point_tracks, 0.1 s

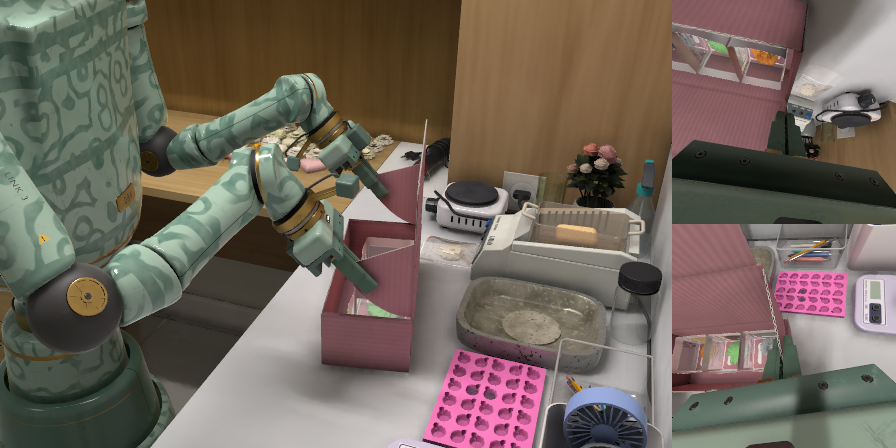R 42 79 982, 66 67 34, -2 47 -88, 1. L 76 -59 1232, 66 72 22, 21 -46 86, 1. Camera 684, 0 -88 -47
0: (306.3, 221.8, 0.941)
1: (365.2, 276.3, 0.991)
2: (365.6, 284.7, 0.972)
10: (333.4, 136.8, 1.205)
11: (380.4, 186.2, 1.241)
12: (378.5, 191.4, 1.223)

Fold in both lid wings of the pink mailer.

0: (307.0, 216.0, 0.963)
1: (366.1, 273.7, 1.001)
2: (364.4, 281.2, 0.984)
10: (330.3, 142.6, 1.188)
11: (378.6, 189.5, 1.232)
12: (378.3, 194.5, 1.214)
